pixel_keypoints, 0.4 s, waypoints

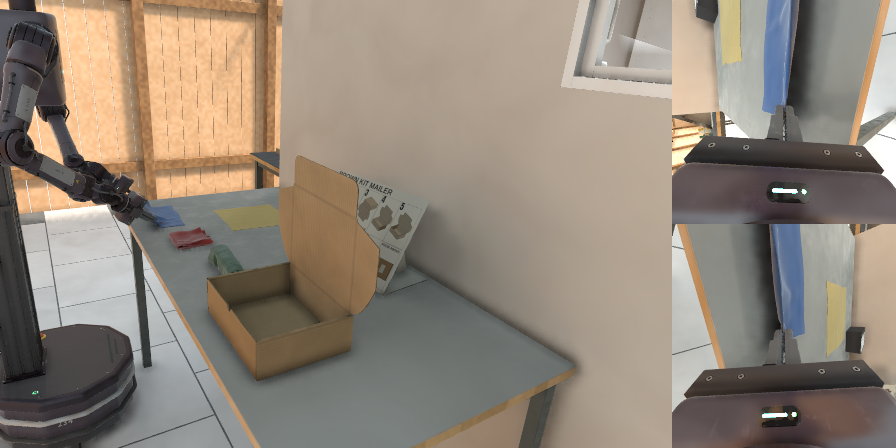R -673 -19 1752, 49 39 78, 59 -81 3, 2. L -777 -85 1916, 74 54 39, -58 82 -3, 2. Base. Camera 1461, 6 -94 -34

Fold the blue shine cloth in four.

R287475499313497499316493499 L278446499304473499306469499 B500500500
